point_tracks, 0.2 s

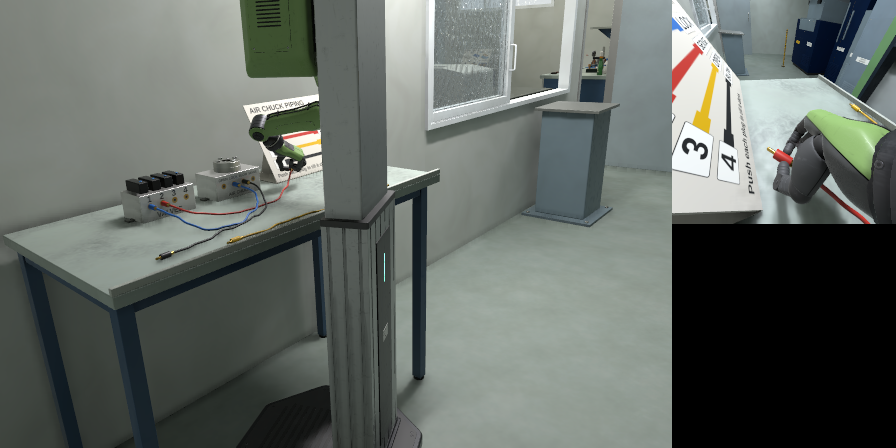R -154 -183 1925, -7 73 68, 98 -7 17, 3, tips 17 33 106, 18 58 108, 6 44 64, -10 42 57. Base. Camera 1343, -4 -95 -32
0: (291.4, 142.3, 1.844)
1: (287.6, 171.0, 1.923)
2: (294.2, 170.6, 1.927)
3: (0.017, 0.033, 0.106)
4: (0.018, 0.058, 0.108)
5: (0.006, 0.044, 0.064)
6: (-0.010, 0.042, 0.057)
base: (0.000, 0.000, 0.000)

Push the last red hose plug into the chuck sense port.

0: (291.2, 142.4, 1.844)
1: (288.0, 171.0, 1.924)
2: (293.7, 170.7, 1.927)
3: (0.018, 0.037, 0.104)
4: (0.019, 0.052, 0.105)
5: (0.006, 0.045, 0.063)
6: (-0.010, 0.043, 0.056)
